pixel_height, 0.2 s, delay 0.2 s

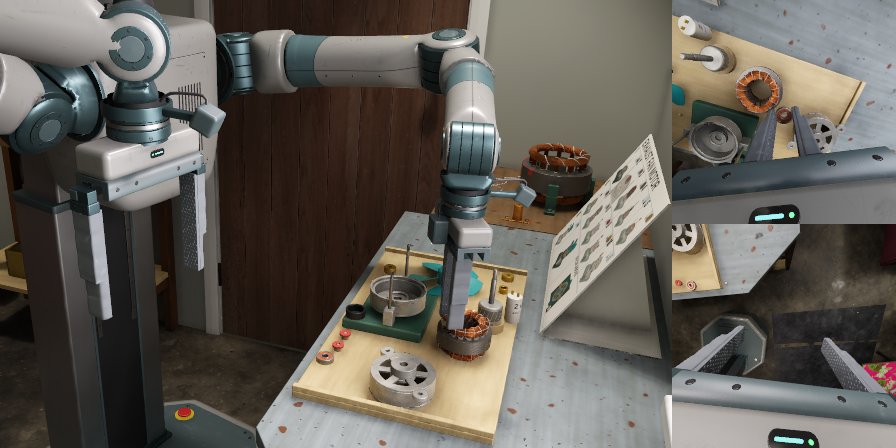R -192 372 702, 0 100 0, -54 0 -84, 128. L 194 535 932, 0 100 -1, 13 -1 -99, 26. Base. Camera 635, 1 39 92, 100 -4 0

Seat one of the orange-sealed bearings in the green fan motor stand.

R149279263 L409280098502477501475 B500500500
